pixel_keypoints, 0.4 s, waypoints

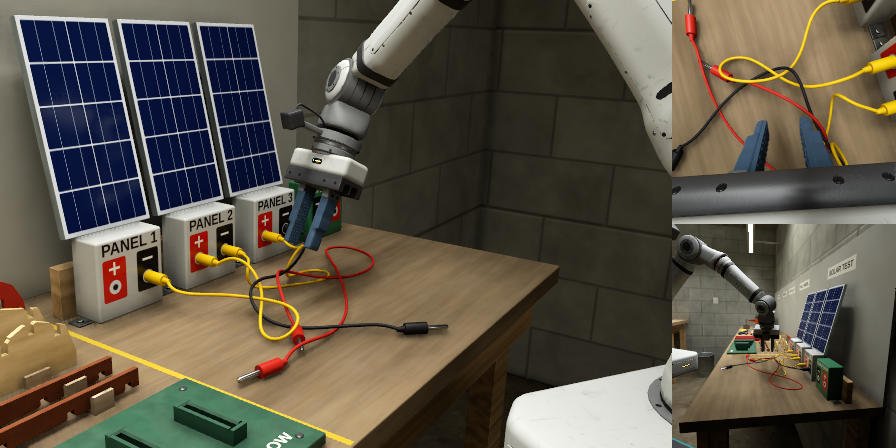R -46 20 983, -33 94 -6, -70 -20 68, 32. Camera 375, 3 -96 -26

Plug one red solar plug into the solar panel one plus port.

R468429417483566417443563384
